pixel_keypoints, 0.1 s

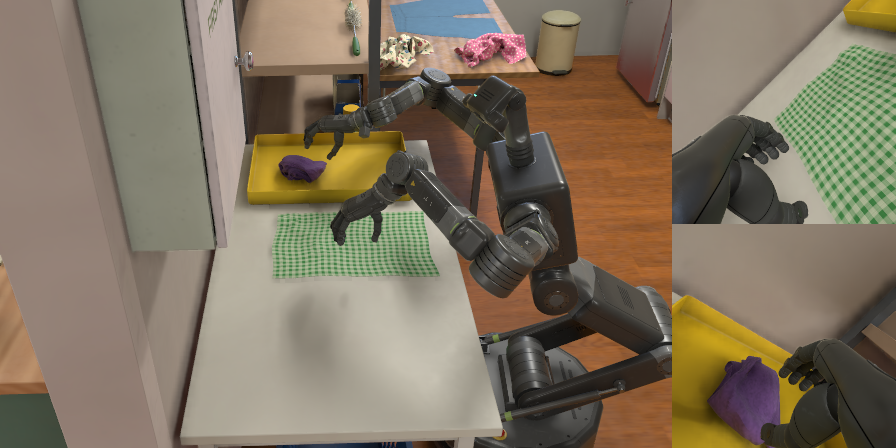R -48 -215 2095, -41 69 60, -88 -46 -7, 55, tips 15 12 125, 21 82 125, 4 82 126, -13 80 122, -27 84 109. L 53 28 1686, 1 82 57, 99 7 -11, 59, tips 15 -10 124, 21 -84 125, 4 -84 125, -12 -85 122, -28 -85 110. Base. Camera 1976, -2 -82 -57

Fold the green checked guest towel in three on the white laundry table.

R504330482503390483475373482t500498500i500502500m500502500r500504499l500503500 L540456512556521512520519511t500501500i500500500m500500500r500500500l500498500 B500500500
